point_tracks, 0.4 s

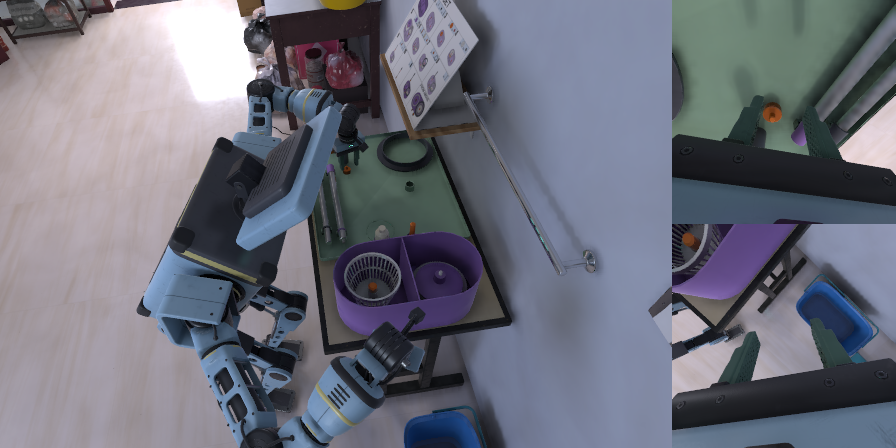R 147 294 1029, 23 32 92, 89 31 -34, 60. L 48 -221 1666, 5 65 76, -91 35 -24, 47. Base. Camera 1959, -7 -63 -77
0: (393.4, 349.0, 0.918)
1: (383.2, 345.2, 1.042)
2: (416.1, 359.6, 1.015)
10: (347.1, 137.4, 1.574)
11: (339.9, 166.1, 1.658)
12: (356.2, 160.3, 1.674)
base: (0.000, 0.000, 0.000)

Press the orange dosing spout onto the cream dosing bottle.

0: (393.3, 348.8, 0.919)
1: (383.1, 345.1, 1.042)
2: (416.0, 359.5, 1.015)
10: (343.6, 135.0, 1.618)
11: (337.3, 162.6, 1.704)
12: (353.3, 156.8, 1.717)
